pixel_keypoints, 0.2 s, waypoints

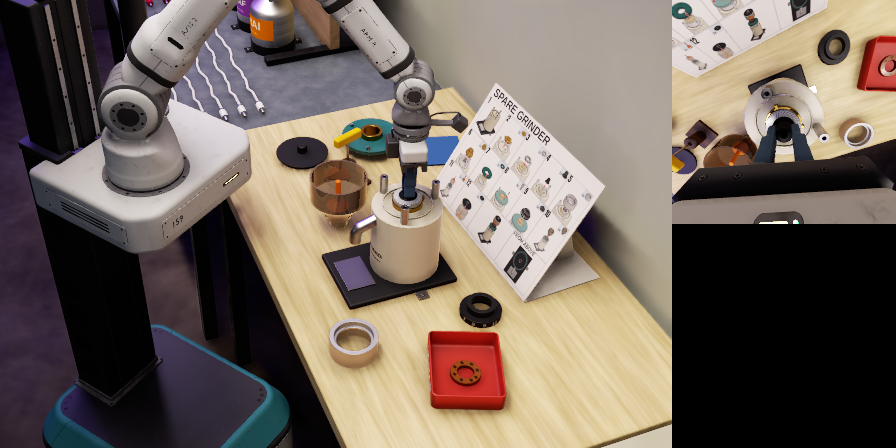R 138 -72 1848, 0 77 64, 7 64 -76, 21. Base. Camera 1343, 0 -76 -64

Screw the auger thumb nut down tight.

R574364500573437495568447505 B500500500
